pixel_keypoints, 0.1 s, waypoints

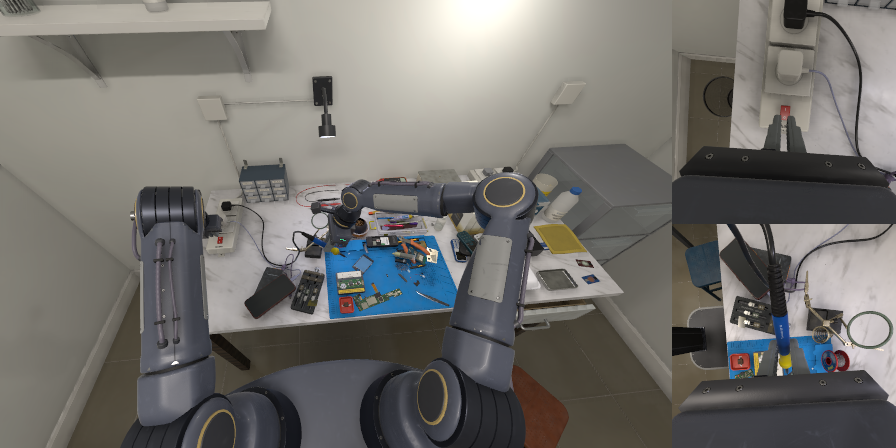R -27 67 799, -37 63 69, -10 -76 64, 16. L -443 34 918, -8 35 93, 99 -6 10, 7. Base. Head -6 50. Camera 827, 0 -64 -77

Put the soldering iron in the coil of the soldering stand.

R503489501490533500488525486 L358500456382516464364518460 B500500500 E499499
